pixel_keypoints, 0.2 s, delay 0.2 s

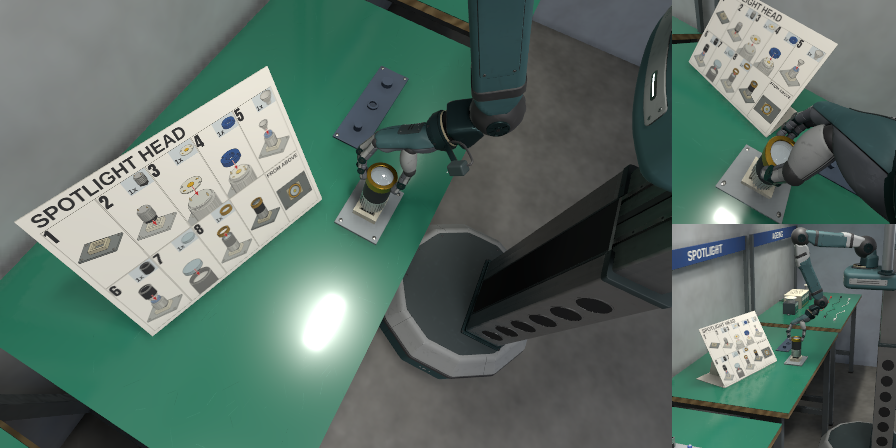R 82 -85 727, -23 61 76, -87 -48 12, 49, tips 18 13 125, 24 75 125, 6 79 126. Camera 757, 8 -39 -92

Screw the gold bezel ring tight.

R566352503556439504530419502t502506500i500497500m500497500
